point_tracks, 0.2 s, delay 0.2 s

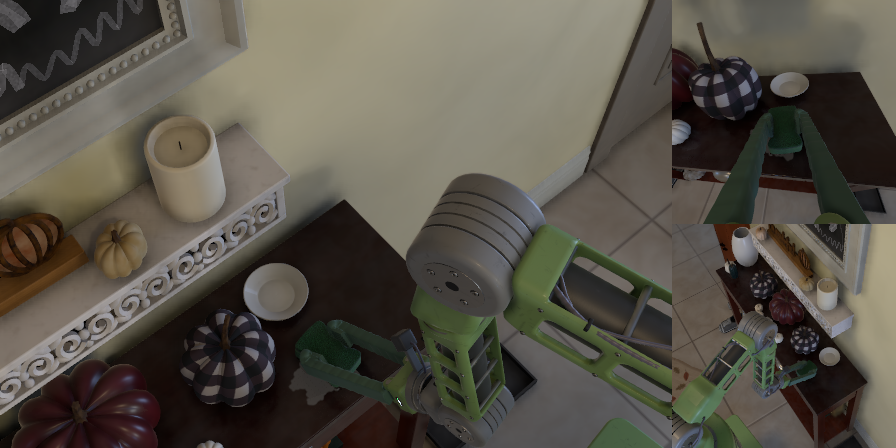R -13 195 1447, -61 -14 78, 64 -66 39, 43. Camera 2125, -1 -51 -86
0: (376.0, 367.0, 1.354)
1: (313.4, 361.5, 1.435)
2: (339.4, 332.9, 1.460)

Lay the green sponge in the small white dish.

0: (381.1, 343.9, 1.347)
1: (318.4, 339.2, 1.428)
2: (343.8, 311.6, 1.452)
